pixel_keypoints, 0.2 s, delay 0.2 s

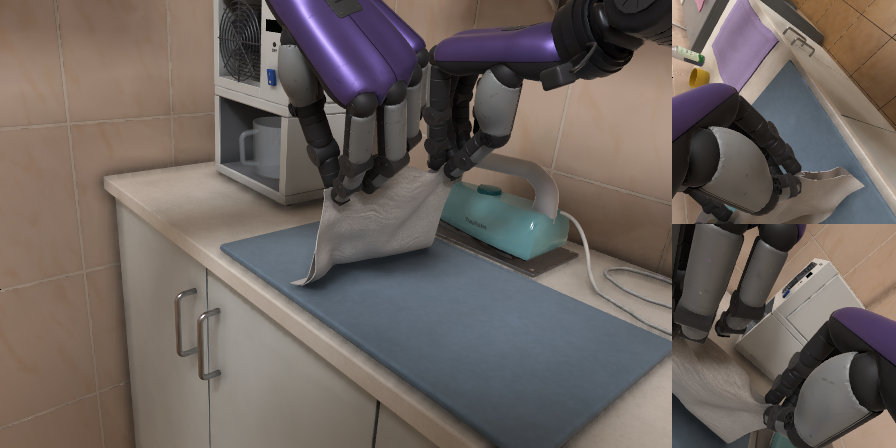R 156 -98 796, -16 69 71, -57 -65 50, 0, tips 28 61 216, 36 85 219, 8 83 217, -22 88 213, -48 92 191. L 4 -57 674, 0 72 70, -70 -50 52, 0, tips 27 -72 217, 37 -96 220, 7 -93 218, -21 -90 213, -48 -93 191. Camera 1204, 7 -93 -37

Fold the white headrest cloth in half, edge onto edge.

R675348469643463466633449467t501518495i499489496m500498499l500500500 L549373450528490458540504458t502478492i498515494m500505498r500501500l500500500
